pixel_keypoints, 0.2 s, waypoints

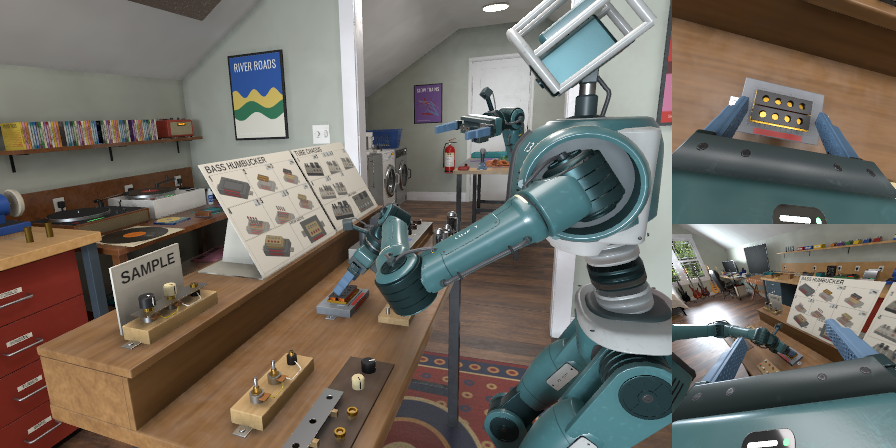R 316 -247 1169, -88 27 -38, -45 -31 84, 110. L 28 146 1094, -52 74 42, 39 -23 89, 94. Base. Camera 458, -5 -97 -23

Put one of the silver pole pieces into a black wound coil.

L541535477523579468509592508 B500500500
